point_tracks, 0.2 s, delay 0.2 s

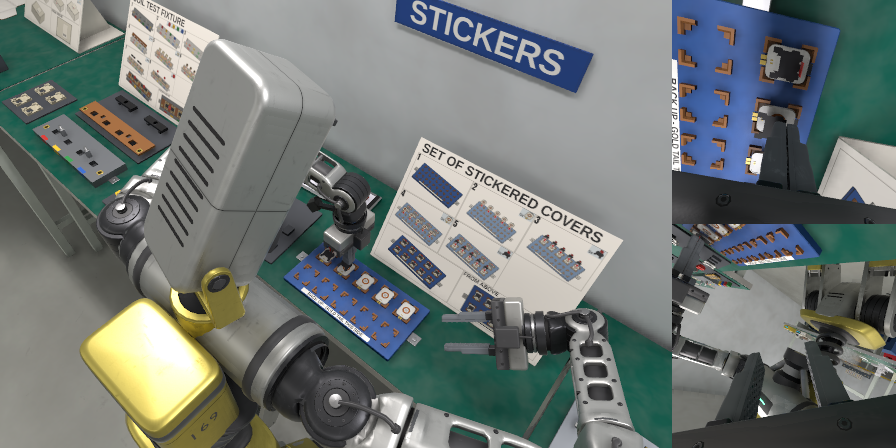R 200 189 815, -92 9 39, 8 100 -4, 39. L 29 75 1053, 1 65 76, 68 -56 47, 0. Base. Camera 899, 0 -65 -76
0: (523.8, 331.8, 0.768)
1: (448.2, 314.6, 0.816)
2: (451.2, 348.7, 0.814)
10: (348.7, 221.7, 0.962)
11: (350.8, 253.8, 1.058)
12: (344.9, 259.1, 1.048)
base: (0.000, 0.000, 0.000)

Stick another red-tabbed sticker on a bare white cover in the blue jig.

0: (523.7, 331.8, 0.768)
1: (448.2, 314.6, 0.816)
2: (451.1, 348.6, 0.814)
10: (349.0, 223.0, 0.966)
11: (351.0, 254.8, 1.062)
12: (345.2, 260.2, 1.053)
